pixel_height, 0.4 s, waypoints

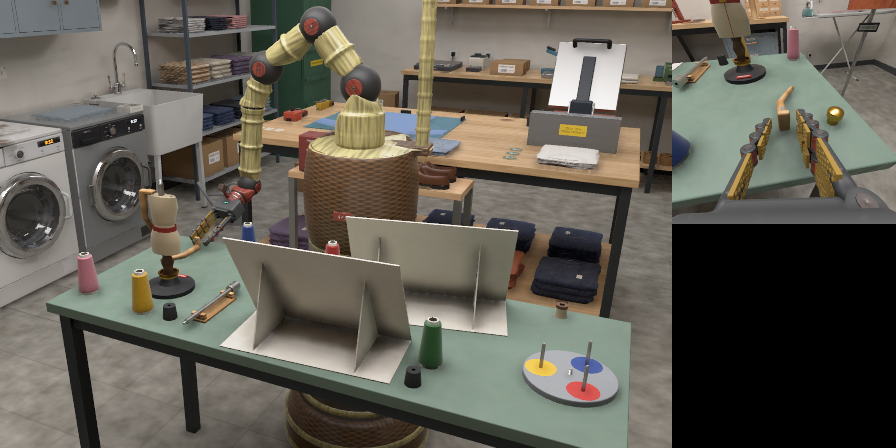R -431 772 1922, -47 43 -77, -85 0 53, 40. Base. Camera 805, 0 35 94, 100 -1 0

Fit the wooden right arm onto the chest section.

R200240026500500500469 B500500500
